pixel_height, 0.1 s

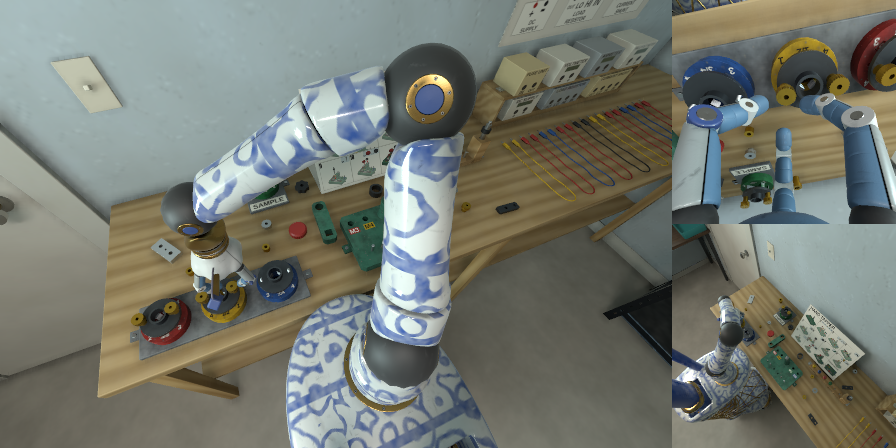R -227 559 252, -11 99 4, -95 -12 30, 36, tips 0 -26 146, 22 14 147, -23 13 146. Base. Head -22 55. Camera 676, 0 82 57, 100 0 0

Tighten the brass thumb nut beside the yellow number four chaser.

R231275119500541500501t500500500i500500500m500500500 B500500500
